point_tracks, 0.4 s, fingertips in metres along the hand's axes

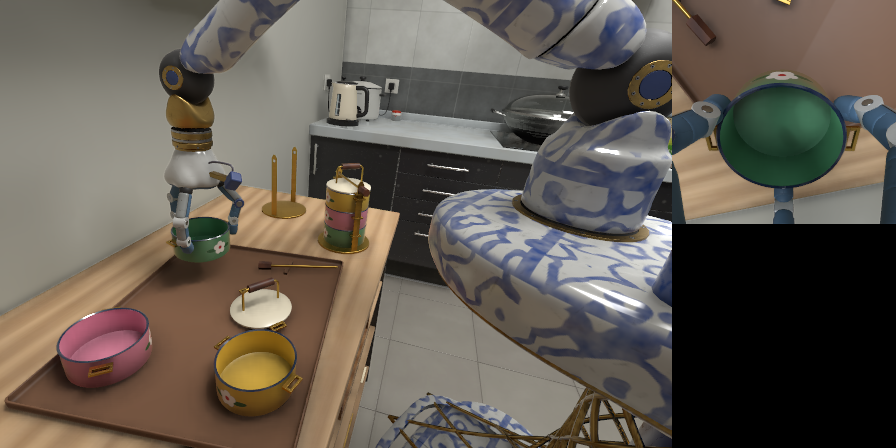R -239 13 614, -9 90 42, -89 12 -45, 89, tips 0 -54 147, 45 25 146, -45 26 146. Camera 375, 8 -91 -42
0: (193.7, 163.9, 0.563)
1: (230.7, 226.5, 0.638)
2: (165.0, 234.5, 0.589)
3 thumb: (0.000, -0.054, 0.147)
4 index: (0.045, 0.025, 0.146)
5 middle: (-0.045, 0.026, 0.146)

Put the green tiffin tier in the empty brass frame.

0: (221.8, 119.3, 0.613)
1: (249.3, 181.9, 0.686)
2: (199.2, 186.6, 0.640)
3 thumb: (0.000, -0.023, 0.141)
4 index: (0.003, 0.002, 0.132)
5 middle: (-0.003, 0.001, 0.132)
